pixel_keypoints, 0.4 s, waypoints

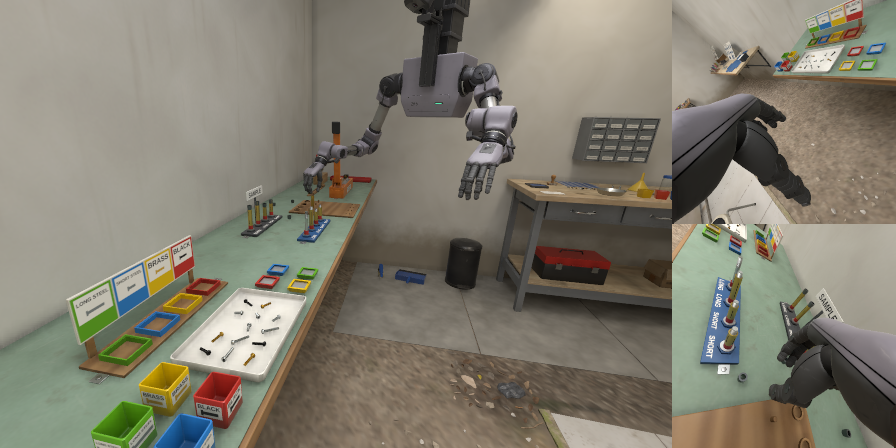R -111 -171 1602, -2 95 30, -69 20 -69, 36, tips 14 21 125, 23 72 125, 5 72 125, -11 40 66, -27 38 59. L 389 -94 905, -2 95 31, 67 -22 71, 96, tips 15 12 123, 26 -105 124, 5 -106 125, -16 -106 122, -40 -102 103. Base. Camera 464, 2 -95 -31

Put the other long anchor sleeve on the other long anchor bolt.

R476409555480443545472444563t500500500i500500500m500500500r500500499l500500500 L641385500641446500627454500 B500500500
